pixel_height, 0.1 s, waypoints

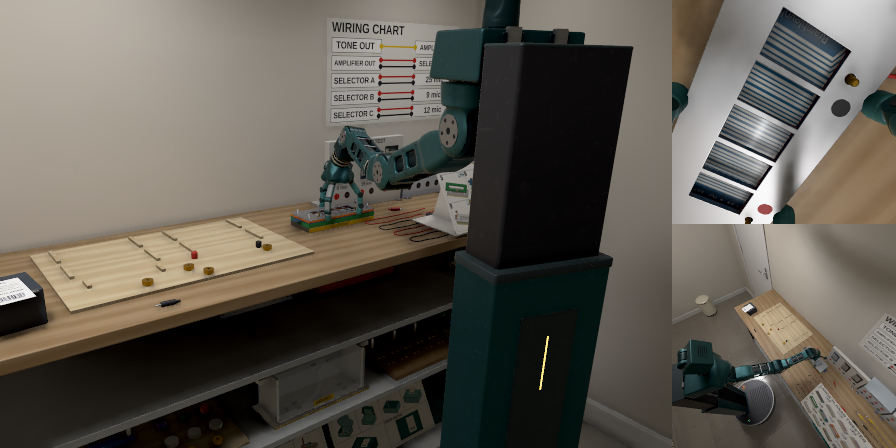R 12 458 1634, 1 100 1, 60 0 -80, 125, tips 0 -78 152, 58 33 154, -58 34 153. Base. Camera 503, 1 29 96, 100 -2 0

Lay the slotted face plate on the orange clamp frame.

R336210045500499500505t500497500i503501500m498501500 B500500500
